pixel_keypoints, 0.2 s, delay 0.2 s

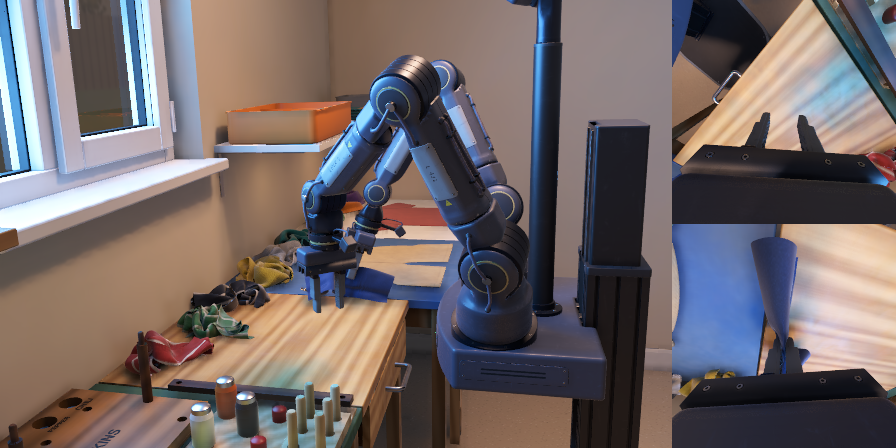R 40 128 1716, -30 93 19, 6 22 -97, 5. L -15 162 1340, 4 97 23, -90 13 -41, 39. Base. Camera 1353, -4 -97 -23

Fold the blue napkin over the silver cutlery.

R528508501515570500515573504 L489532500 B500500500
